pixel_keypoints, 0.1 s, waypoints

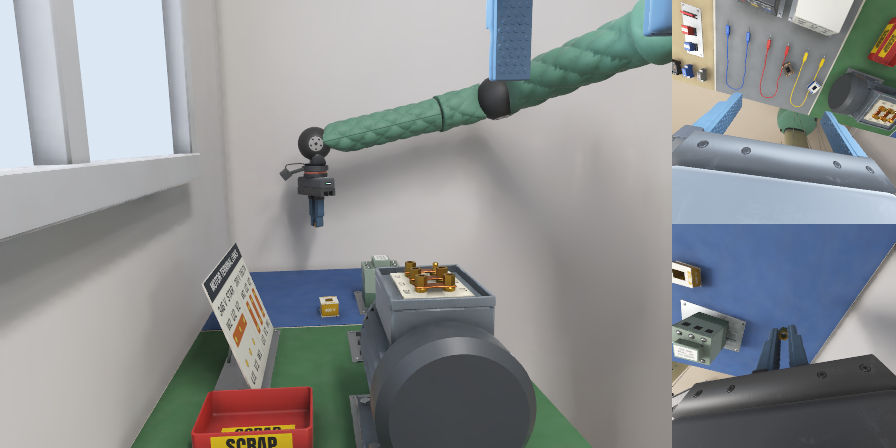R -51 -6 1335, 2 99 17, -61 -12 79, 12. L 102 -81 213, 3 99 16, -11 -16 98, 110. Base. Camera 389, -3 -99 -16

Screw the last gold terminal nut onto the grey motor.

R484414447489484453483484442 L752047496670253498858148496 B500500500
